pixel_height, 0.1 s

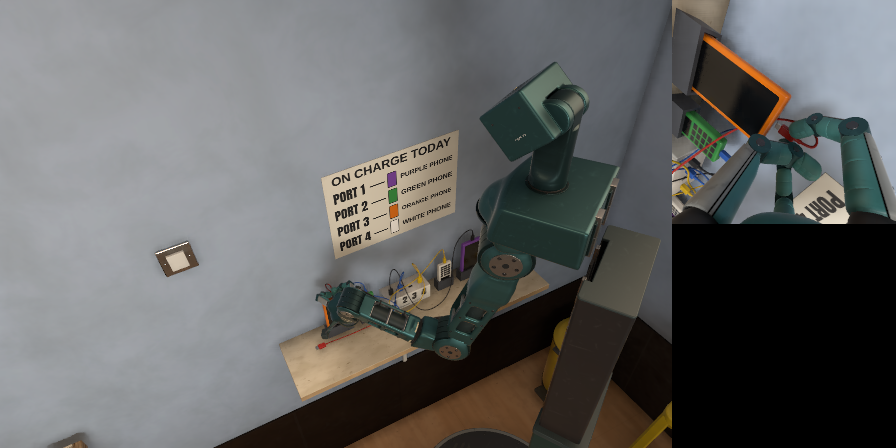R -147 1105 968, -36 40 85, -18 -92 36, 23, tips 0 29 106, 13 8 136, -13 8 136. Base. Camera 1285, -8 65 76, 99 12 0

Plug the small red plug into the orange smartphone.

R332294179500500500485t500500500i489494492m511494492
